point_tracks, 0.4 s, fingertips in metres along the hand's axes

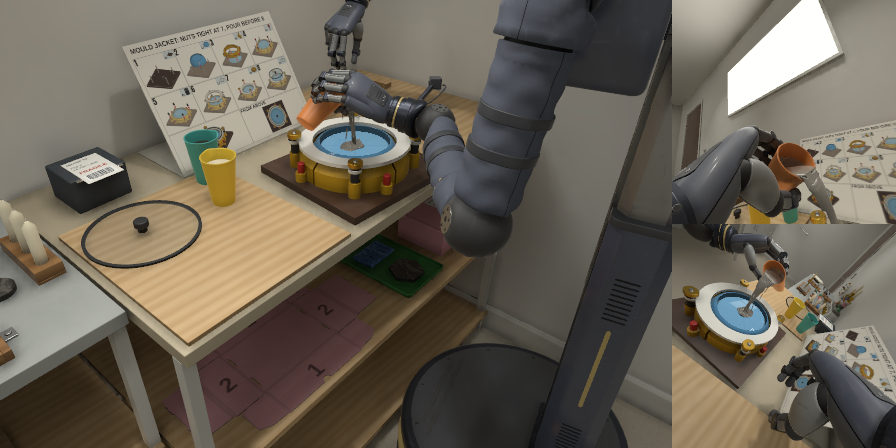R 29 -404 1344, 1 83 56, -61 45 -65, 40, tips 14 19 124, 24 74 125, 6 75 125, -10 40 66, -21 39 60. L -12 -251 1071, -73 3 68, 56 60 57, 49, tips 15 -16 124, 20 -80 125, 3 -79 125, -13 -77 122, -28 -76 109. Base. Camera 1396, -1 -83 -56
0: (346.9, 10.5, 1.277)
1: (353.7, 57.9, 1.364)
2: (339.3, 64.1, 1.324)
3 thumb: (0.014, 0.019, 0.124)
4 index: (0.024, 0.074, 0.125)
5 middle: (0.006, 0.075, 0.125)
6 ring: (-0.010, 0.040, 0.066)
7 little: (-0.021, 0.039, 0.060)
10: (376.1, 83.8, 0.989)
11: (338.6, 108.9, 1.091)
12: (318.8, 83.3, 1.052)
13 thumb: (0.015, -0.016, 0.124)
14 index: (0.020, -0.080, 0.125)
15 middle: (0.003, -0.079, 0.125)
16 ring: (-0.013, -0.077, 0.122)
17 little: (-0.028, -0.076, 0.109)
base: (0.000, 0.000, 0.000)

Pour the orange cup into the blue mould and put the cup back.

0: (347.1, 10.4, 1.276)
1: (353.9, 57.8, 1.364)
2: (339.4, 64.0, 1.324)
10: (382.8, 91.1, 1.010)
11: (336.9, 113.3, 1.095)
12: (326.1, 89.5, 1.068)
13 thumb: (0.016, -0.030, 0.122)
14 index: (0.021, -0.072, 0.124)
15 middle: (0.004, -0.076, 0.124)
16 ring: (-0.012, -0.075, 0.121)
17 little: (-0.027, -0.076, 0.109)
